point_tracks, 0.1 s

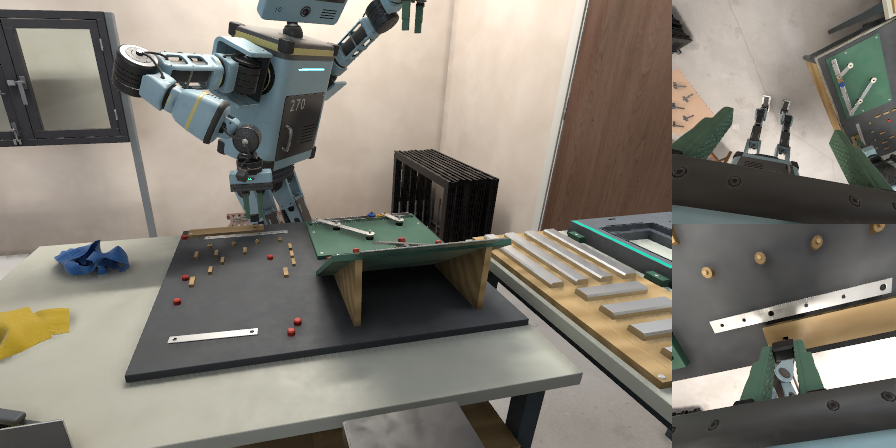R -230 -30 1086, 0 93 38, -98 8 -18, 23. L 231 -597 1174, 0 93 37, -47 33 -82, 110. Base. Camera 445, 0 -93 -38
0: (249.5, 170.7, 1.040)
1: (261.0, 211.8, 1.089)
2: (245.5, 212.9, 1.082)
10: (413.9, -19.3, 1.129)
11: (404.0, 24.7, 1.121)
12: (417.4, 28.3, 1.227)
base: (0.000, 0.000, 0.000)

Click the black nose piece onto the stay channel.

0: (259.7, 159.3, 1.032)
1: (266.7, 201.5, 1.080)
2: (259.4, 202.0, 1.076)
10: (414.0, -19.2, 1.129)
11: (404.1, 24.8, 1.121)
12: (417.4, 28.4, 1.228)
